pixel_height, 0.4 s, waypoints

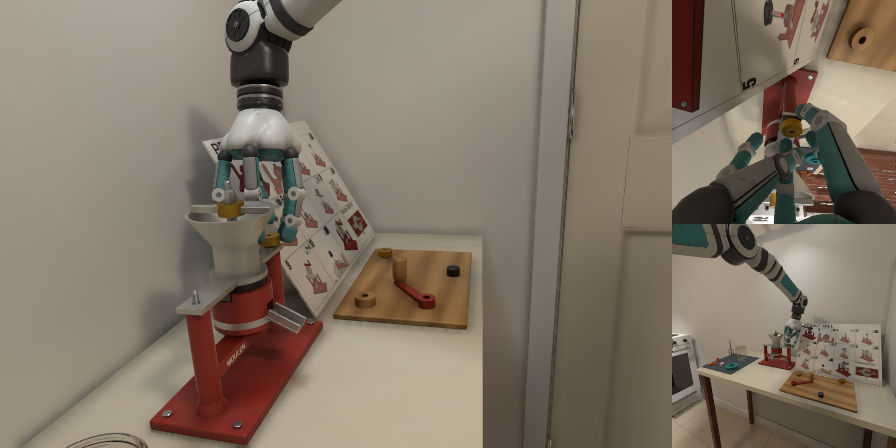R -107 163 603, -4 97 -26, 49 -20 -85, 44, tips 0 26 130, 32 -8 154, 23 32 155, -12 22 155, -38 -9 155. Base. Camera 320, -2 27 96, 100 6 0

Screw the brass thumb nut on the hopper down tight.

R266216170502519488491t500499500i492504501m492489501r500500500l512506501
